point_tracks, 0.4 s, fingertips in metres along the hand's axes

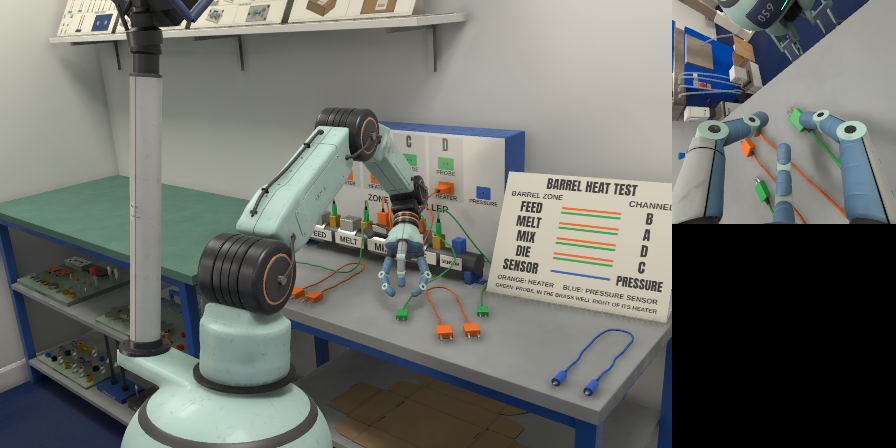R 146 139 1465, -10 85 -51, 18 52 83, 41, tips 0 -29 147, 25 14 146, -25 14 146. Base. Camera 1443, -7 -95 -30
0: (404.2, 238.9, 1.526)
1: (400.4, 280.1, 1.439)
2: (403.0, 292.5, 1.491)
3 thumb: (0.000, -0.029, 0.147)
4 index: (0.025, 0.014, 0.146)
5 middle: (-0.025, 0.014, 0.146)
base: (0.000, 0.000, 0.000)

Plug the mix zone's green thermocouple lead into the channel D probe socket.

0: (404.0, 243.0, 1.527)
1: (400.0, 284.2, 1.440)
2: (402.6, 296.7, 1.491)
4 index: (0.024, 0.014, 0.147)
